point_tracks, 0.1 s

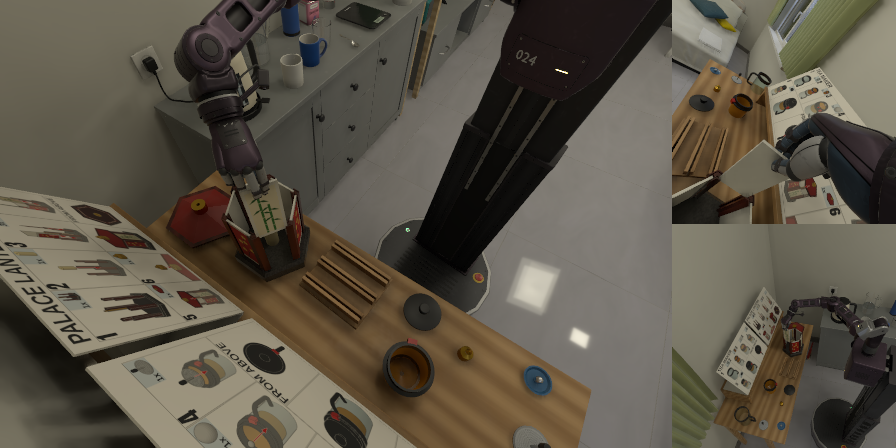R -129 -59 529, 4 64 77, 41 69 -59, 0, tips 13 33 105, 21 45 105, 6 45 105, -9 36 47, -18 35 43. Base. Camera 732, 1 -54 -84
0: (236.9, 124.1, 0.436)
1: (255.5, 183.7, 0.535)
2: (258.7, 191.3, 0.523)
3: (0.013, 0.033, 0.105)
4: (0.021, 0.045, 0.105)
5: (0.006, 0.045, 0.105)
6: (-0.009, 0.036, 0.047)
7: (-0.018, 0.035, 0.043)
base: (0.000, 0.000, 0.000)

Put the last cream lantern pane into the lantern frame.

0: (237.4, 126.4, 0.439)
1: (255.8, 185.3, 0.538)
2: (258.9, 192.9, 0.526)
3: (0.013, 0.046, 0.100)
4: (0.018, 0.039, 0.103)
5: (0.005, 0.038, 0.102)
6: (-0.009, 0.036, 0.046)
